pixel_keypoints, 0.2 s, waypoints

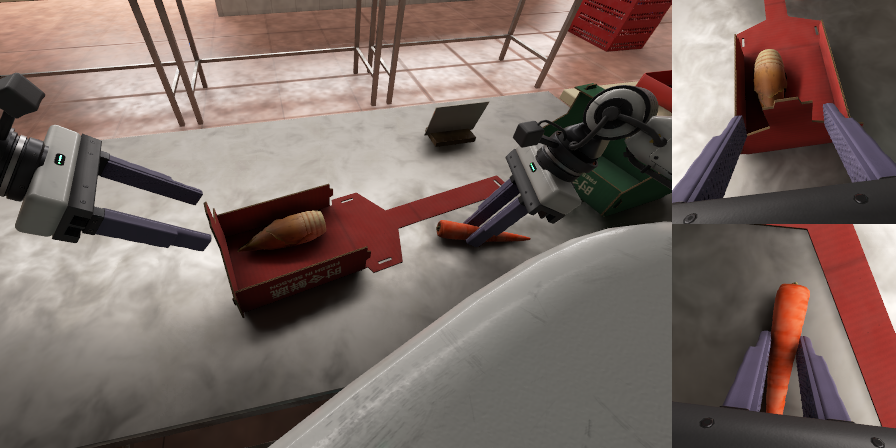R 248 14 582, -39 58 72, 9 -75 66, 27. L -193 -10 440, 66 26 70, 38 69 -61, 80. Base. Head -35 49. Camera 464, 0 -66 -75

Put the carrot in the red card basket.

R691416435635504445631477442 L254444500 B500500500
